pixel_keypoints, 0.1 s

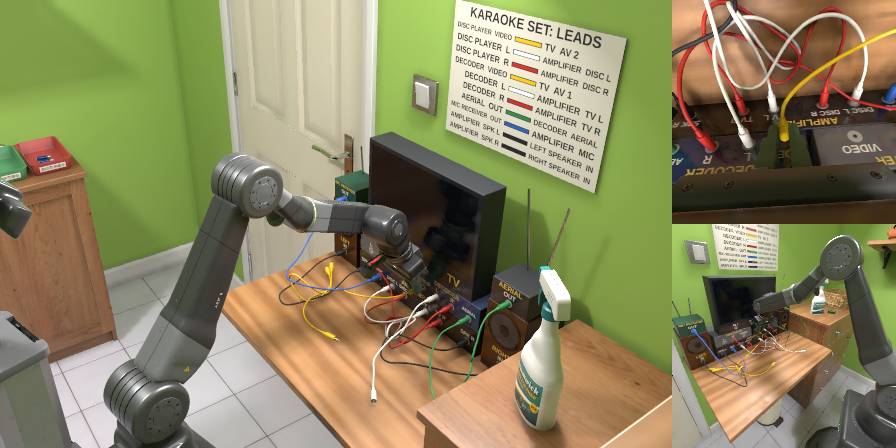R 188 151 1590, 36 66 66, -57 -40 71, 11. Base. Camera 1822, -1 -87 -49

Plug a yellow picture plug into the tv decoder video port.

R564544502581595504576589500
